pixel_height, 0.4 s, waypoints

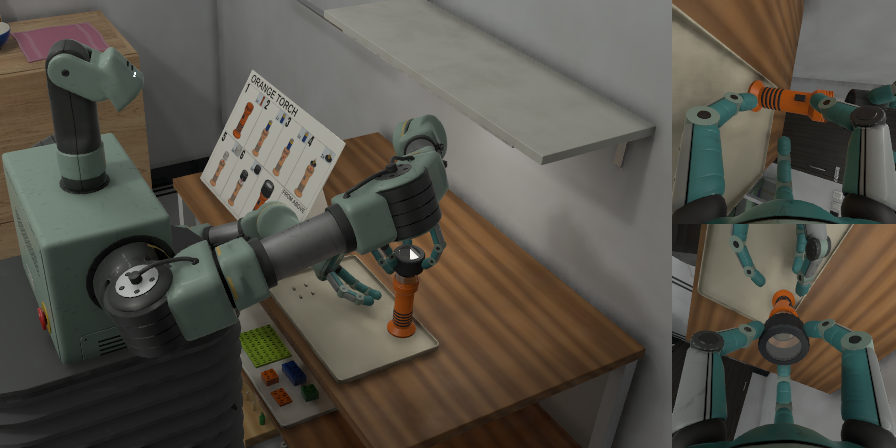R 164 899 1266, 0 100 0, 87 0 49, 52, tips 0 -33 146, 29 17 146, -30 17 146. L 113 1001 1300, 84 31 -44, 47 -82 32, 68, tips 0 42 147, 36 -21 146, -36 -21 147. Base. Camera 1079, 2 55 83, 100 -3 0

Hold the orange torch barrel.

R407256176499500500485t500517495i481489493m520486492 L376287077500500500499t500500500i500500500m499500500 B500500500
